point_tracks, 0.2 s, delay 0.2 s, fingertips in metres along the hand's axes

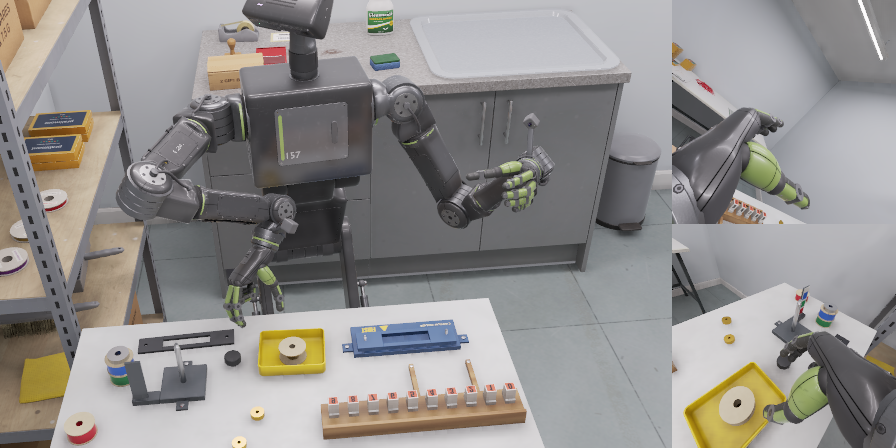R -159 187 1604, 26 95 16, -87 30 -39, 74, tips 15 2 124, 24 91 126, 6 91 125, -9 40 66, -21 39 59. L 297 -80 1478, -90 19 -39, -42 -25 87, 96, tips 15 12 123, 21 -106 124, 4 -106 125, -13 -107 122, -28 -104 102. Base. Camera 2023, -3 -82 -58
0: (243.0, 258.1, 1.584)
1: (279.2, 304.4, 1.622)
2: (238.5, 320.0, 1.585)
3 thumb: (0.015, 0.002, 0.124)
4 index: (0.024, 0.091, 0.126)
5 middle: (0.006, 0.091, 0.125)
6 ring: (-0.009, 0.040, 0.066)
7 little: (-0.021, 0.039, 0.059)
10: (538.2, 171.6, 1.525)
11: (471.2, 175.7, 1.529)
12: (507.2, 187.7, 1.428)
13 thumb: (0.015, 0.012, 0.123)
14 index: (0.021, -0.106, 0.124)
15 middle: (0.004, -0.106, 0.125)
16 ring: (-0.013, -0.107, 0.122)
17 little: (-0.028, -0.104, 0.102)
base: (0.000, 0.000, 0.000)

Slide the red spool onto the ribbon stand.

0: (196.4, 266.0, 1.556)
1: (233.5, 314.2, 1.589)
2: (190.1, 328.9, 1.557)
4 index: (0.024, 0.092, 0.126)
10: (537.5, 171.8, 1.524)
11: (470.4, 176.0, 1.528)
12: (506.4, 188.0, 1.427)
